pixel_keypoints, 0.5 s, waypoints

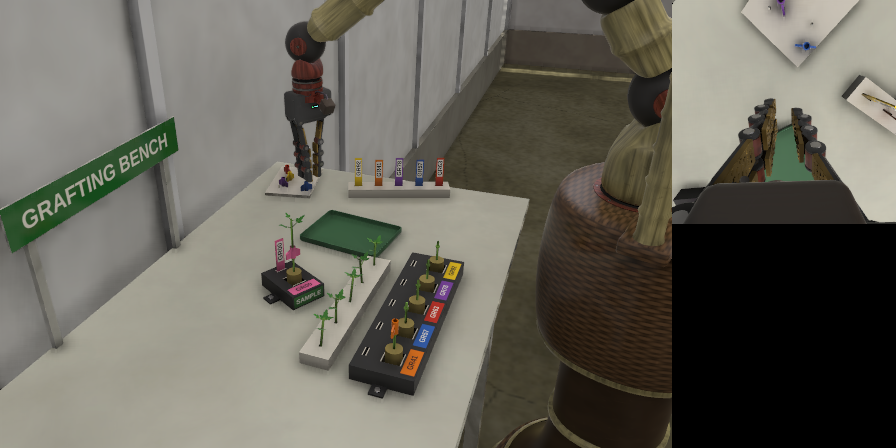R -56 -122 1420, 2 88 47, 82 -28 49, 18. Base. Camera 669, -1 -88 -48

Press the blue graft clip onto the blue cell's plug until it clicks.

R465341560460416560474411558 B500500500
